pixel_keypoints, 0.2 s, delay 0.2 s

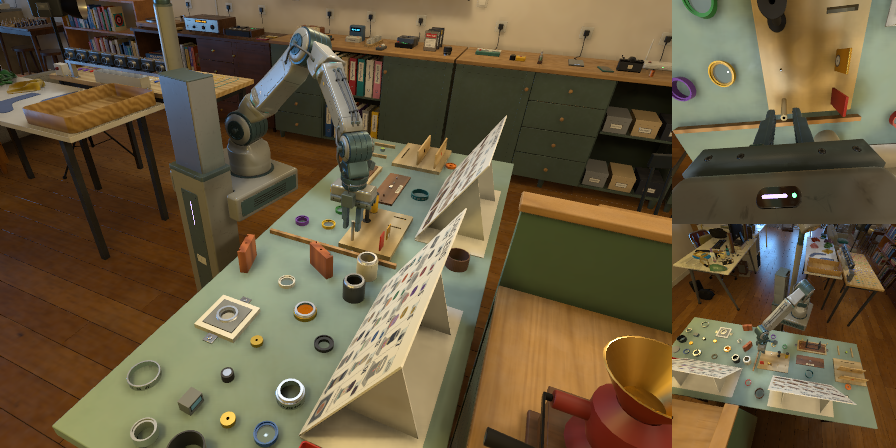R 43 2 1125, -2 84 55, 91 24 -34, 24. Base. Camera 680, 2 -84 -54

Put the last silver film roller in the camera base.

R517441501511499497518502504 B500500500
